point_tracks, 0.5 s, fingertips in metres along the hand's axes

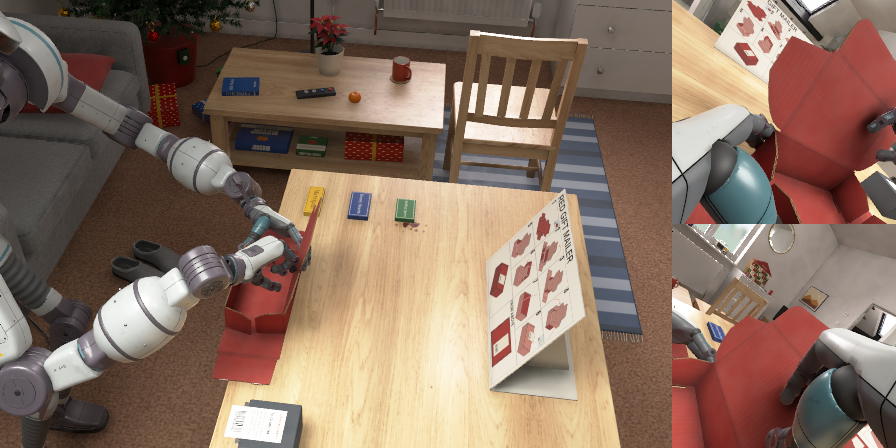R -120 118 1766, 39 53 76, 64 -75 19, 18, tips 22 32 153, 23 85 155, 9 54 93. L -163 91 1976, -11 84 -54, -99 -9 7, 119, tips 19 22 146, 32 -141 147, 7 -138 150. Base. Camera 2161, 2 -76 -64
0: (257.8, 248.6, 1.676)
1: (276.9, 281.4, 1.763)
2: (287.7, 268.8, 1.770)
3 thumb: (0.022, 0.032, 0.153)
4 index: (0.023, 0.085, 0.155)
5 middle: (0.009, 0.054, 0.093)
10: (278.1, 219.5, 2.041)
11: (244.1, 256.4, 1.981)
12: (298.1, 261.4, 1.972)
13 thumb: (0.019, 0.022, 0.146)
14 index: (0.032, -0.141, 0.147)
15 middle: (0.007, -0.138, 0.150)
base: (0.000, 0.000, 0.000)

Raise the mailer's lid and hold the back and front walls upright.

0: (202.5, 264.2, 1.649)
1: (226.9, 292.0, 1.743)
2: (235.6, 276.7, 1.751)
3 thumb: (0.022, 0.030, 0.154)
4 index: (0.022, 0.086, 0.154)
5 middle: (0.009, 0.054, 0.094)
10: (278.2, 220.1, 2.042)
11: (243.8, 256.8, 1.983)
12: (297.7, 262.2, 1.973)
13 thumb: (0.015, 0.012, 0.149)
14 index: (0.033, -0.134, 0.150)
15 middle: (0.006, -0.130, 0.152)
